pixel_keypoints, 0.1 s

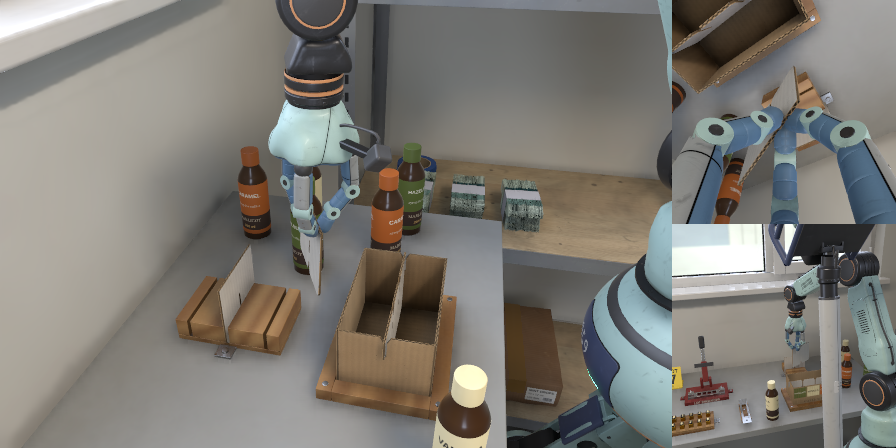R -25 -3 638, -2 83 55, -97 13 -22, 0, tips 0 -9 147, 6 5 146, -6 4 146. Base. Camera 1399, -1 -84 -54

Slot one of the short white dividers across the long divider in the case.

R509354484513494492495503481t500514492i485489490m514490490 B500500500
